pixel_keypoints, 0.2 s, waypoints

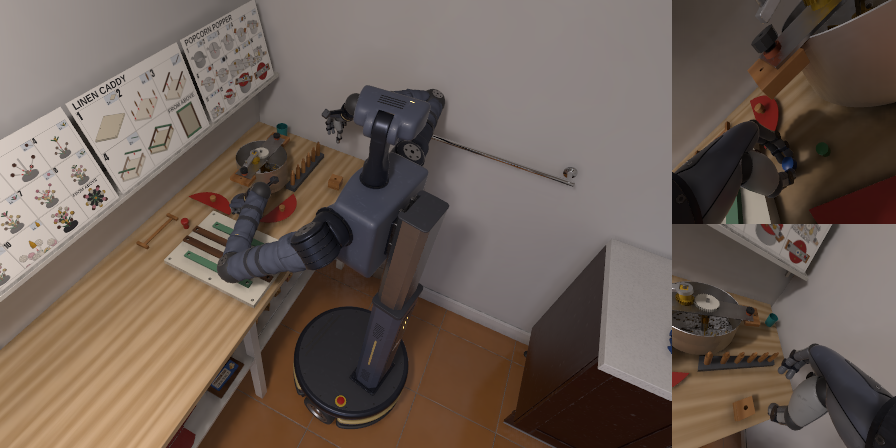R -5 -340 1591, -7 66 74, -43 -69 58, 45, tips 15 17 124, 24 77 125, 6 77 125, -10 40 66, -21 39 59. L -357 -38 1637, -7 66 75, 84 44 -32, 14, tips 15 -32 124, 24 -62 125, 6 -61 125, -10 -40 62, -21 -40 56. Base. Camera 2090, 7 -66 -75

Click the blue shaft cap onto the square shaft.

R500326500502375498493359502t500500500i500500500m500500500r500500500l500500500 L406451499412485500407482498t502483495i499510497m500508497r500500497l500500497 B500500500
